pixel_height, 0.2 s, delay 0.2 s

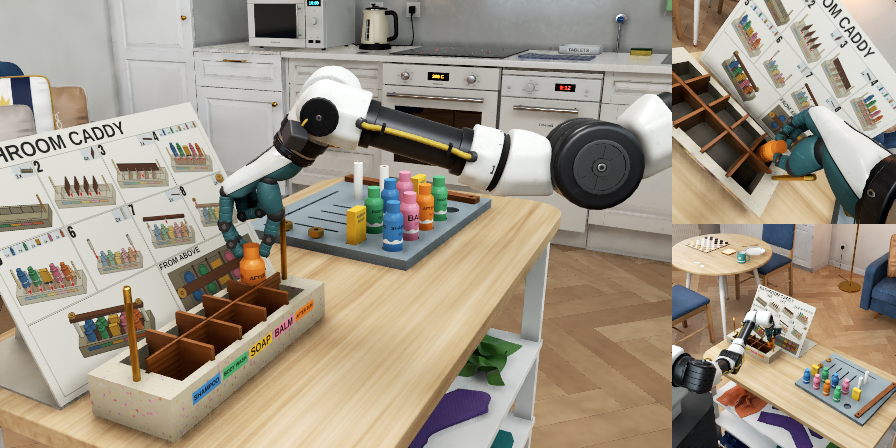R -113 320 859, 0 100 0, -98 0 21, 14, tips 15 32 124, 24 63 126, 6 59 125, -10 40 61, -21 39 55. Base. Camera 429, 0 32 95, 100 1 0

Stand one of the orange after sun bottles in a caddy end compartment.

R252246107500500500486t501508498i499495499m500497499r500500497l500501497 B500500500
